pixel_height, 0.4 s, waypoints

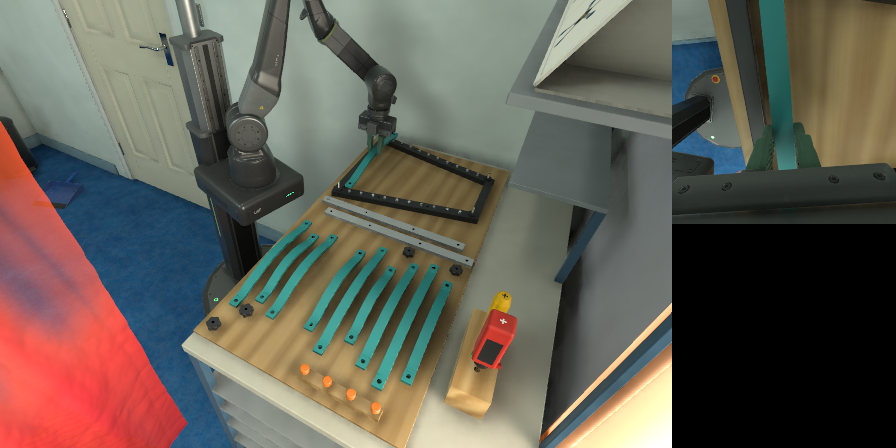R 134 666 1102, 0 100 0, 88 0 -48, 21. Base. Camera 745, 1 67 74, 100 -1 0

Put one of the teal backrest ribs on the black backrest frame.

R374151072501500499479 B500500500
